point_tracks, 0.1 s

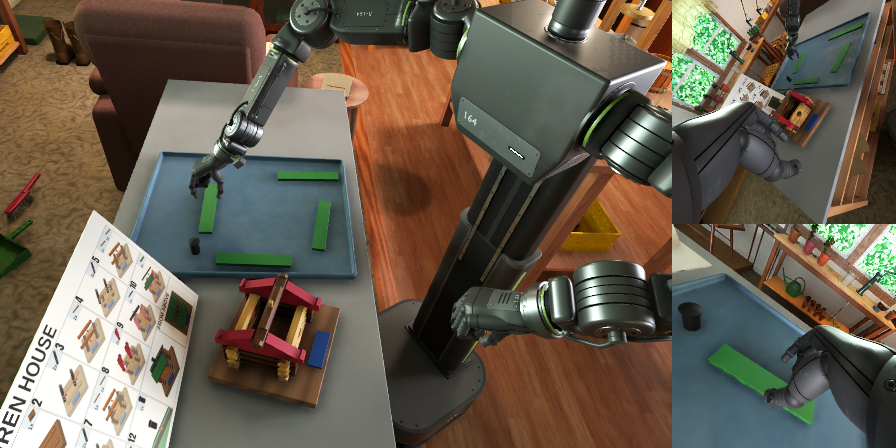R -328 -75 1130, -9 80 59, -99 0 -14, 27, tips 12 12 105, 13 66 106, 5 36 62, -9 34 56, -19 34 49. L 191 153 626, -13 70 70, 84 45 -29, 17, tips 12 -18 104, 12 -60 105, 6 -36 62, -8 -34 55, -18 -33 50. Base. Camera 861, 11 -68 -72
0: (202.1, 151.3, 1.059)
1: (215.8, 193.7, 1.133)
2: (196.8, 193.4, 1.127)
3: (0.012, 0.012, 0.105)
4: (0.013, 0.066, 0.106)
5: (0.005, 0.036, 0.062)
6: (-0.009, 0.034, 0.056)
7: (-0.019, 0.034, 0.049)
10: (504.7, 279.2, 0.541)
11: (483.0, 338.3, 0.620)
12: (458.3, 324.4, 0.631)
13: (0.012, -0.018, 0.104)
14: (0.012, -0.060, 0.105)
15: (0.006, -0.036, 0.062)
16: (-0.008, -0.034, 0.055)
17: (-0.018, -0.033, 0.050)
base: (0.000, 0.000, 0.000)

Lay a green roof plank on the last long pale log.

0: (202.8, 155.7, 1.069)
1: (216.3, 197.4, 1.144)
2: (197.4, 197.2, 1.137)
4: (0.013, 0.067, 0.106)
7: (-0.018, 0.034, 0.049)
10: (504.6, 279.1, 0.541)
11: (482.8, 338.2, 0.620)
12: (458.3, 324.4, 0.631)
14: (0.012, -0.061, 0.105)
16: (-0.009, -0.034, 0.055)
